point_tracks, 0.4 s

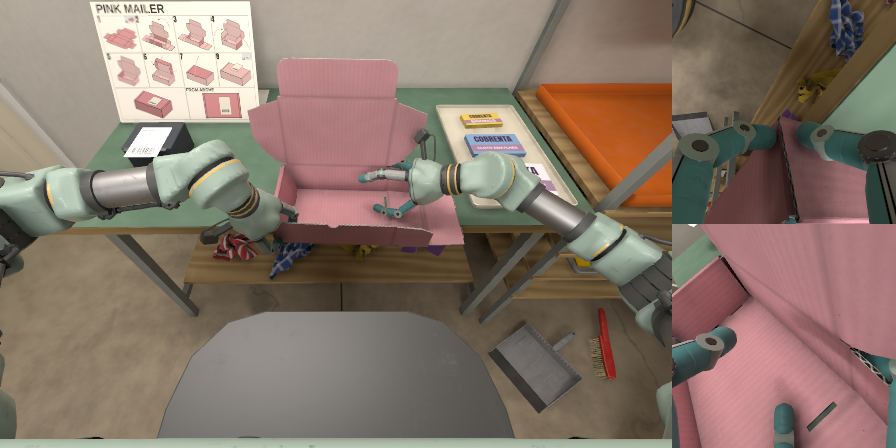R 89 -85 665, -81 -1 59, 58 20 79, 81, tips 0 -49 147, 42 24 146, -43 25 147. L -119 19 619, 20 36 91, -84 -41 35, 22, tips 0 19 145, 13 -8 144, -19 -11 146. Base. Head 0 52. Camera 526, 0 -61 -79
0: (428.6, 180.4, 0.594)
1: (363.6, 177.5, 0.624)
2: (385.2, 191.1, 0.705)
3: (0.000, -0.049, 0.147)
4: (0.042, 0.024, 0.146)
5: (-0.043, 0.025, 0.147)
10: (251.0, 209.0, 0.509)
11: (269.7, 228.2, 0.626)
12: (285.3, 236.7, 0.611)
13: (0.000, 0.019, 0.145)
14: (0.013, -0.008, 0.144)
15: (-0.019, -0.011, 0.146)
base: (0.000, 0.000, 0.000)
head: (0.000, 0.908)

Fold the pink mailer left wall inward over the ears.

0: (427.8, 185.8, 0.603)
1: (361.2, 181.0, 0.625)
2: (387.4, 196.4, 0.723)
4: (0.042, 0.025, 0.146)
5: (-0.064, 0.052, 0.142)
10: (248.5, 207.6, 0.506)
11: (270.8, 229.0, 0.620)
12: (280.2, 234.1, 0.611)
13: (-0.001, 0.002, 0.135)
14: (-0.004, 0.002, 0.132)
15: (0.008, 0.007, 0.126)
